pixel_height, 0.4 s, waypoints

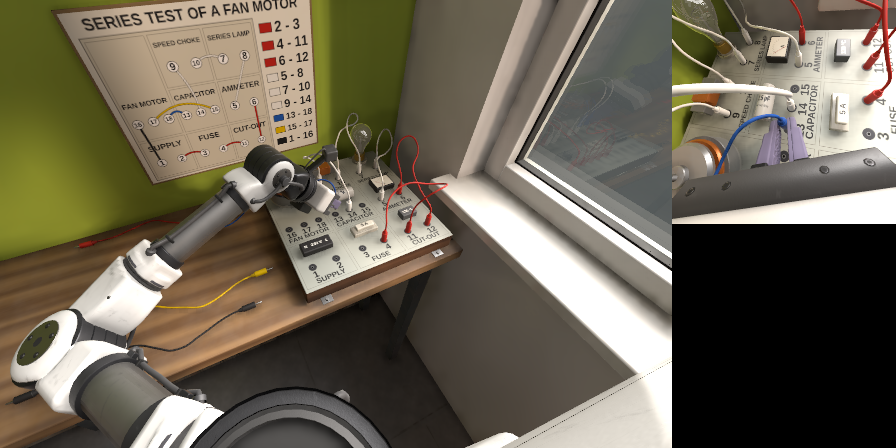R -9 481 511, 46 76 46, 71 0 -71, 11. Base. Camera 568, 0 74 68, 100 0 0

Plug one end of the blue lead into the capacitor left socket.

R331204077500500500489 B500500500
